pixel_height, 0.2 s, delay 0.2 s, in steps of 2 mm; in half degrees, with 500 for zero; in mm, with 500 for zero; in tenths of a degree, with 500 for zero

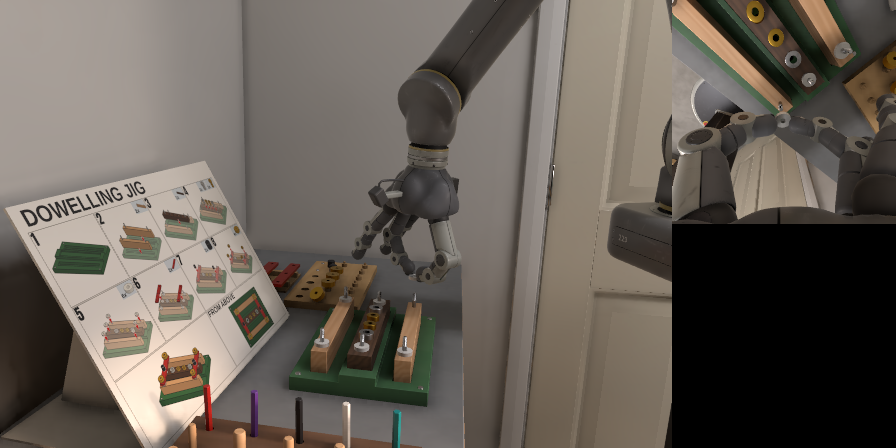R 129 279 853, -4 100 7, -54 -8 84, 12, tips 0 -20 158, 30 113 166, 0 16 160, -30 113 166. Base. Camera 1243, 0 23 97, 100 -2 0

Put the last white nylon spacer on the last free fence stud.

R413278478499500500488t500501499i500500500m500497498r500501499 B500500500
